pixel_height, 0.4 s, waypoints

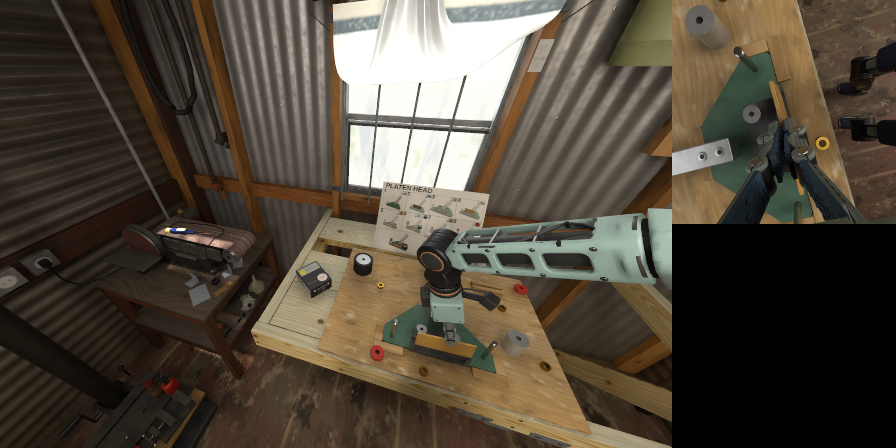R 287 556 293, 31 95 -9, -30 1 -95, 3. Base. Camera 689, 0 58 81, 100 0 0

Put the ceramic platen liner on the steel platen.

R448337125499500498497
